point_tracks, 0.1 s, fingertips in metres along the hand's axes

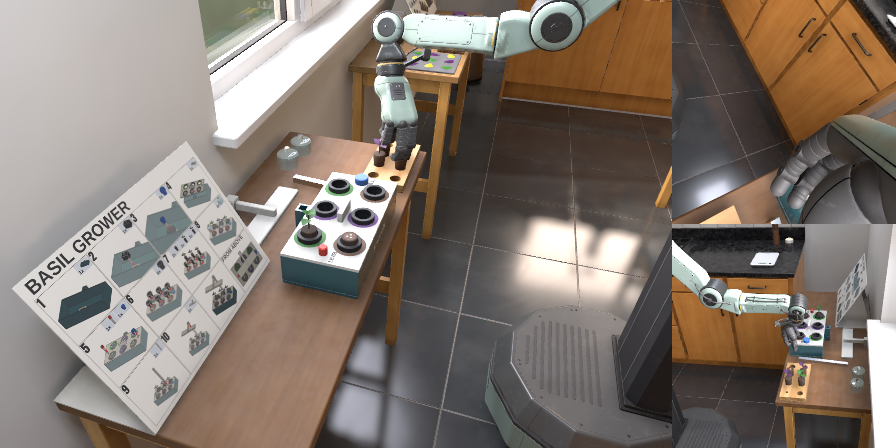R 143 -189 1245, -9 68 73, 21 73 -65, 43, tips 19 25 149, 31 87 150, 8 87 150, -13 48 79. Base. Camera 730, -1 -80 -60
0: (404.0, 102.0, 1.157)
1: (390.9, 136.2, 1.265)
2: (398.4, 152.7, 1.224)
3 thumb: (0.019, 0.025, 0.149)
4 index: (0.031, 0.087, 0.150)
5 middle: (0.008, 0.087, 0.150)
6 ring: (-0.013, 0.048, 0.079)
base: (0.000, 0.000, 0.000)

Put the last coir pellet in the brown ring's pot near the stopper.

0: (408.7, 98.3, 1.197)
1: (394.8, 130.5, 1.307)
2: (404.3, 146.7, 1.268)
3 thumb: (0.019, 0.024, 0.148)
5 middle: (0.008, 0.088, 0.150)
6 ring: (-0.013, 0.048, 0.080)
